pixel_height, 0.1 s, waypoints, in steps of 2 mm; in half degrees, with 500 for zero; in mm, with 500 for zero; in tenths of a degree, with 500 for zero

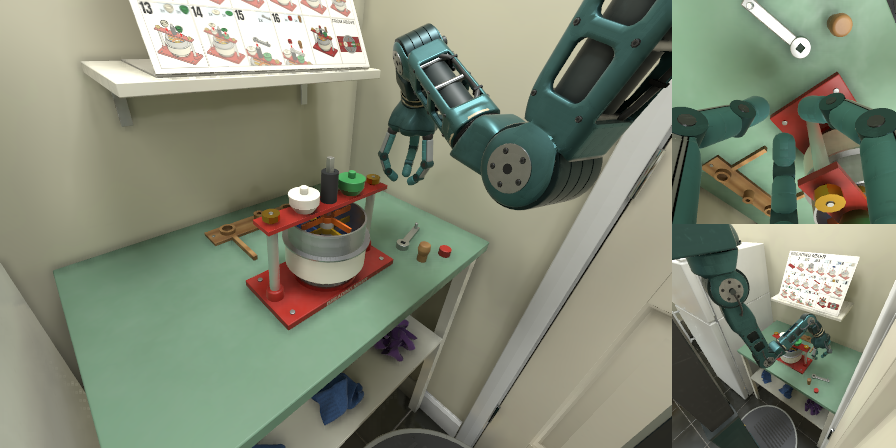R 162 260 623, 1 100 1, -41 1 -91, 25, tips 0 -21 152, 18 11 153, -18 10 152. Base. Camera 1237, 3 53 84, 100 -6 0

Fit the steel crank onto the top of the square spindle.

R414194457501504500501t500500500i500500500m500500500 B500500500
